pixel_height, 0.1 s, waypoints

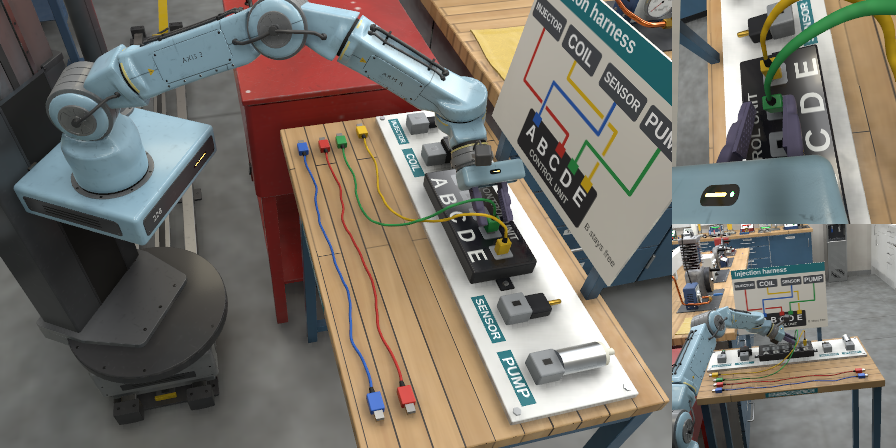R 248 673 638, 19 57 -80, -98 0 -22, 33. Base. Camera 744, 0 73 68, 100 -1 0

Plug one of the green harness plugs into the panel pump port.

R483218071499497499500 B500500500
